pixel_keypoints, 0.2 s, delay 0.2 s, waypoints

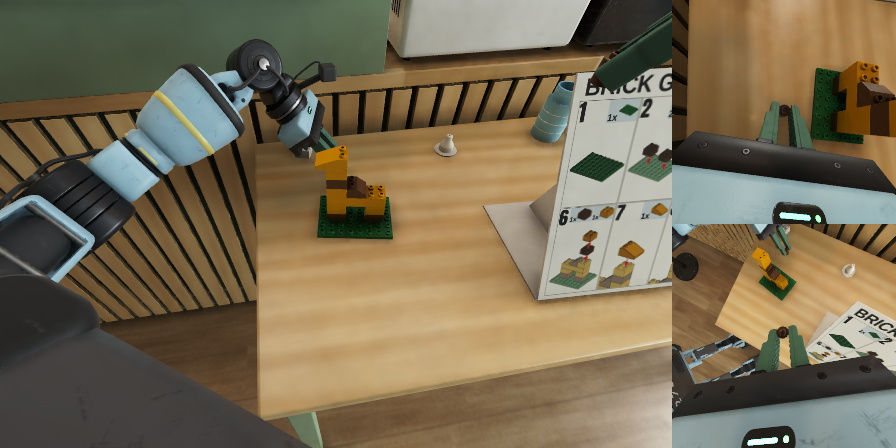R 219 -121 247, -38 31 87, 66 -57 49, 14. L 3 -122 613, 62 55 56, -10 76 -64, 14. Base. Camera 436, 0 -65 -76

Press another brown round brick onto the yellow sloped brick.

R936073498782266516788253487 L434301385485379431482369418 B500500500
